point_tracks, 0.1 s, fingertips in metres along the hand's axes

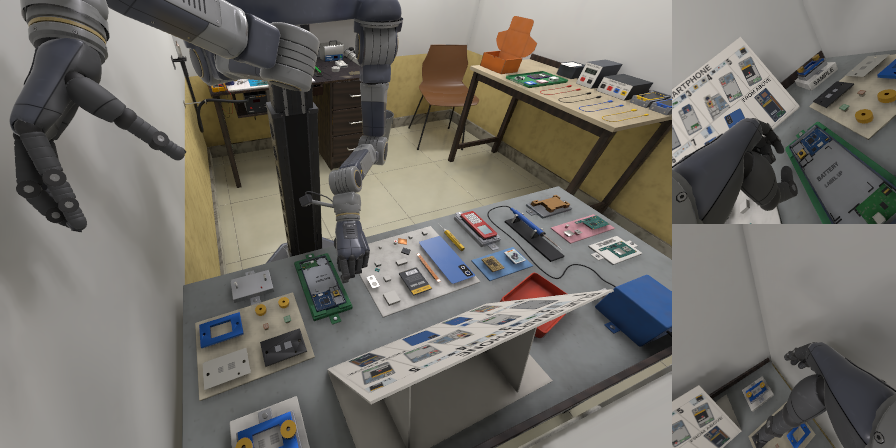R -218 -45 315, 53 74 40, -55 67 -50, 96, tips 15 -12 123, 21 106 124, 4 106 125, -13 107 122, -28 104 102. L 17 129 748, -5 88 46, -16 -47 87, 11, tips 18 -29 106, 18 -65 108, 6 -44 74, -10 -40 66, -21 -39 60. Base. Camera 654, 1 -73 -68
0: (16.8, 71.4, 0.267)
1: (172.4, 150.0, 0.344)
2: (71.8, 216.6, 0.286)
3 thumb: (0.015, -0.012, 0.123)
4 index: (0.021, 0.106, 0.124)
5 middle: (0.004, 0.106, 0.125)
6 ring: (-0.013, 0.107, 0.122)
7 little: (-0.028, 0.104, 0.102)
10: (344.9, 233.2, 0.693)
11: (340.7, 271.4, 0.762)
12: (342.9, 279.0, 0.735)
13 thumb: (0.018, -0.029, 0.106)
14 index: (0.018, -0.065, 0.108)
15 middle: (0.006, -0.044, 0.074)
16 ring: (-0.010, -0.040, 0.066)
17 little: (-0.021, -0.039, 0.060)
base: (0.000, 0.000, 0.000)

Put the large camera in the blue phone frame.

0: (16.9, 71.3, 0.267)
1: (172.4, 150.1, 0.344)
2: (71.8, 216.5, 0.286)
10: (351.5, 220.5, 0.723)
11: (347.1, 261.2, 0.782)
12: (348.2, 267.3, 0.754)
15 middle: (0.006, -0.043, 0.074)
17 little: (-0.022, -0.039, 0.059)
